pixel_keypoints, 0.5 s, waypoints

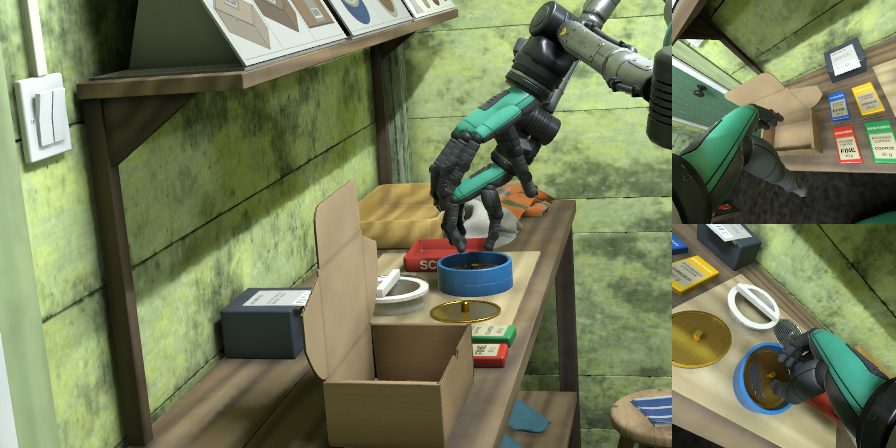R 230 32 1853, 7 97 21, -98 2 21, 29, tips 15 25 124, 21 69 126, 4 69 126, -13 70 122, -28 71 109. L 190 -38 1420, 9 97 21, 99 -11 12, 96, tips 15 12 123, 21 -106 124, 4 -106 125, -13 -107 122, -28 -104 102. Camera 532, -8 -97 -21

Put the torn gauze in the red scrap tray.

R634434502648539503625540501t500506500i500493500m500493500r500493500l501494500 L642313500691446500603461500
